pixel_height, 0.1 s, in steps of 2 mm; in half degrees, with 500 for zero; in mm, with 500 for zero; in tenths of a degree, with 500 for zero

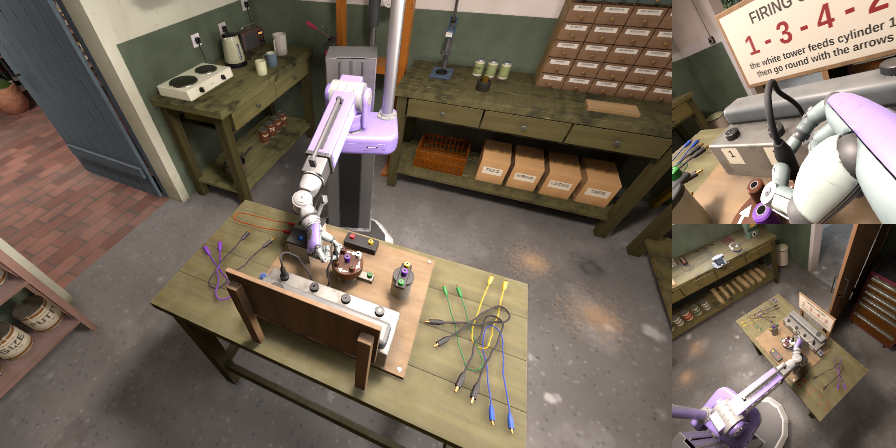R -10 777 598, 78 48 -40, -39 -12 -91, 0, tips 19 35 103, 19 61 103, 7 33 70, -8 28 64, -17 31 56. Base. Camera 1762, -2 72 69, 100 2 0

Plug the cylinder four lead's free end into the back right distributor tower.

R338258491500500500500t499511495i502489495m500500500r500500499l501500502 B500500500
